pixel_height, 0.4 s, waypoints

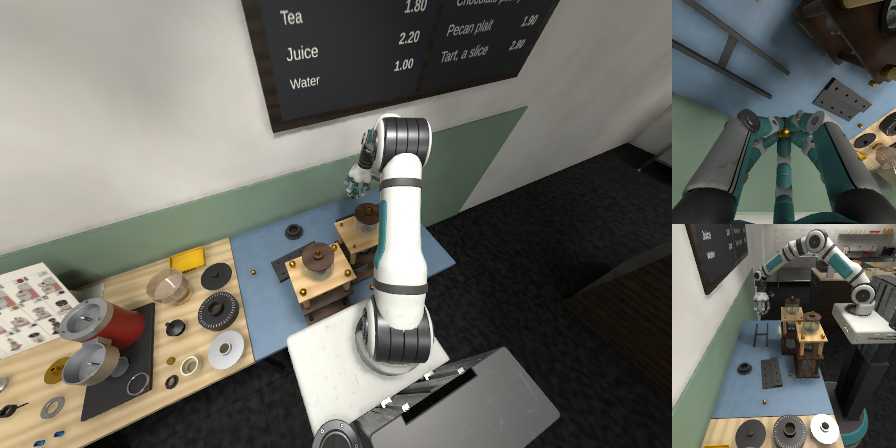R 81 703 720, -21 97 -7, -97 -22 -13, 13, tips 0 -14 145, 15 -4 145, 9 12 145, -8 11 145, -14 -5 145. Base. Head -25 52. Camera 972, 0 79 61, 100 0 0

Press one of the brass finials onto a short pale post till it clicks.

R365196329494450508487t500513492i478507485m488483486r512483486l522508485 B500499500
